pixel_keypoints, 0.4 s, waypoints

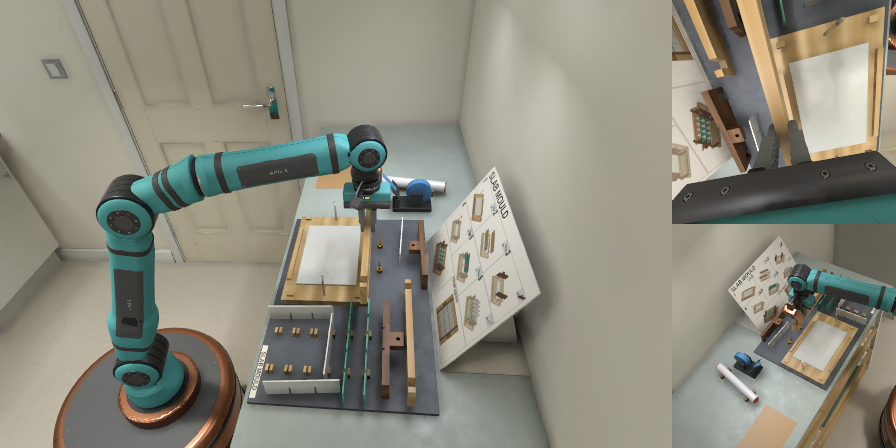R 81 6 1063, 7 77 63, -99 -1 13, 14. Camera 845, -7 -77 -63

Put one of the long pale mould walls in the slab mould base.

R524423589528478584521478582
